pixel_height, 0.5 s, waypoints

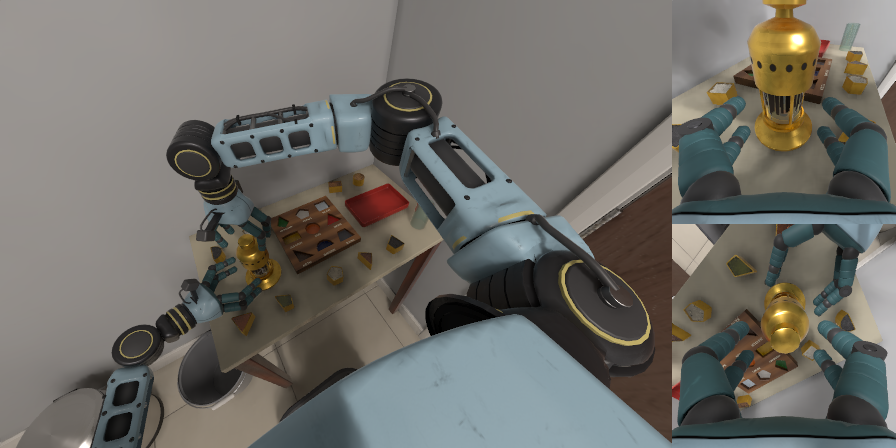R -204 410 297, 0 100 0, -99 0 11, 71, tips 19 -44 131, 19 43 131, -19 43 131, -19 -44 132. L -234 523 257, 57 27 77, 80 0 -60, 80, tips 19 48 131, 19 -48 131, -19 -48 131, -19 48 131. Base. Head -33 50. Camera 587, 0 77 63, 100 0 0

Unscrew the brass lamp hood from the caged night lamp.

R251250122500530501501t500500500i500500500m500500500r500500500 L257267048500500500501t500500500i500500500m500500500r500501500 B500500500
